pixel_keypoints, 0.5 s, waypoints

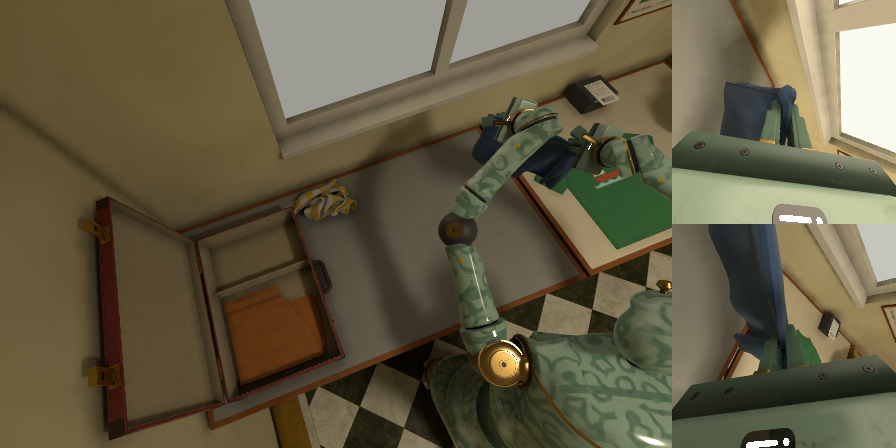R 634 -213 871, 7 -35 93, 27 -89 -35, 8. L 459 -294 915, 4 -37 93, 28 -89 -36, 10. Base. Camera 1110, -7 -41 -91

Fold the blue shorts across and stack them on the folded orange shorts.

R763387502731384500735373503 L680346504662334504658346501 B500500500
